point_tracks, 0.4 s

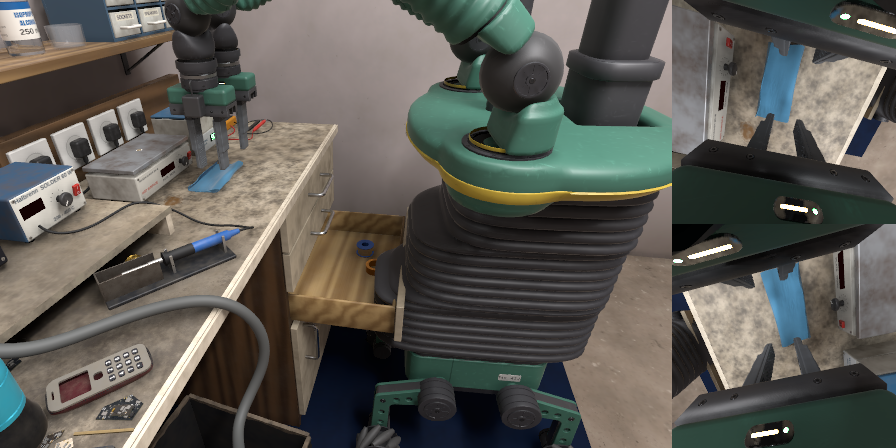R -224 -181 899, 0 85 52, -98 -9 15, 35. L -243 -123 807, 0 86 52, 98 9 -15, 35. Base. Camera 713, -2 -86 -52
0: (225.6, 84.5, 0.837)
1: (244.7, 141.6, 0.895)
2: (221.2, 140.0, 0.903)
10: (201.7, 98.8, 0.745)
11: (225.0, 161.4, 0.803)
12: (198.9, 159.5, 0.811)
base: (0.000, 0.000, 0.000)

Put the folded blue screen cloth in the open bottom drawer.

0: (229.0, 105.0, 0.859)
1: (246.4, 159.4, 0.919)
2: (223.2, 157.4, 0.925)
10: (207.9, 121.6, 0.767)
11: (228.9, 181.1, 0.826)
12: (203.0, 178.6, 0.833)
